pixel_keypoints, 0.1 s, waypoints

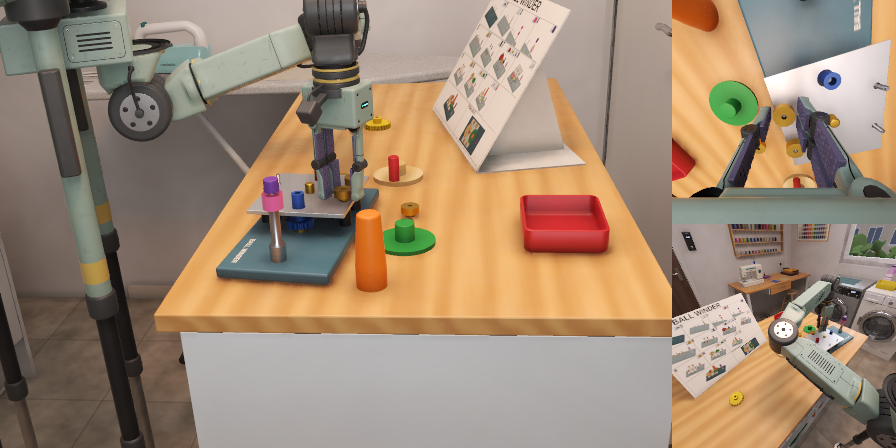R 10 -56 1122, 6 92 40, -85 -16 50, 33. Base. Camera 473, -6 -92 -40

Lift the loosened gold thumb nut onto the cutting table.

R501317500507449490505431510 B500500500
